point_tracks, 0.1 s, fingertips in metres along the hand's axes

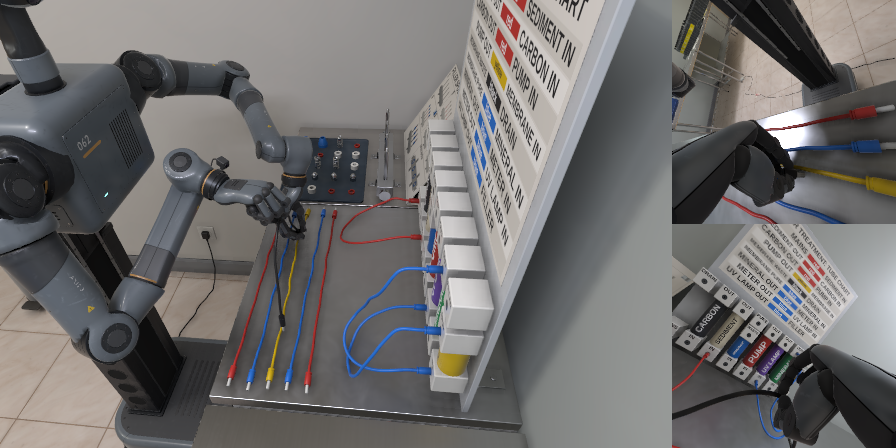R -116 -5 865, 56 73 39, 75 -25 -61, 0, tips 18 37 108, 24 52 110, 6 45 63, -14 43 56. L -100 17 1120, 45 72 53, 77 -61 18, 5, tips 16 -37 123, 25 -59 125, 6 -58 124, -13 -53 121. Base. Camera 791, -3 -74 -67
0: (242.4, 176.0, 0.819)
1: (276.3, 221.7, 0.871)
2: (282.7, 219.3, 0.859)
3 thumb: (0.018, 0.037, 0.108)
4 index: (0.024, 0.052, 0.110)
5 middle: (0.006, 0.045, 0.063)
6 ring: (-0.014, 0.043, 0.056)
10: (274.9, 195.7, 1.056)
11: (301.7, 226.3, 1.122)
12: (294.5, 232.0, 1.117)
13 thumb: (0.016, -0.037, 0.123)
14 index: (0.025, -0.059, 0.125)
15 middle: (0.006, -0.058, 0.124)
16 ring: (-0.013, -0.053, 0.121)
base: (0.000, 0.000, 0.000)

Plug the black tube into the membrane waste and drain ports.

0: (242.3, 176.0, 0.819)
1: (276.3, 221.7, 0.871)
2: (282.7, 219.3, 0.859)
3 thumb: (0.019, 0.050, 0.101)
4 index: (0.023, 0.039, 0.101)
5 middle: (0.006, 0.045, 0.064)
6 ring: (-0.013, 0.042, 0.056)
10: (274.6, 195.3, 1.054)
11: (300.8, 226.6, 1.120)
12: (295.0, 231.1, 1.116)
13 thumb: (0.021, -0.053, 0.117)
14 index: (0.024, -0.046, 0.120)
15 middle: (0.006, -0.054, 0.122)
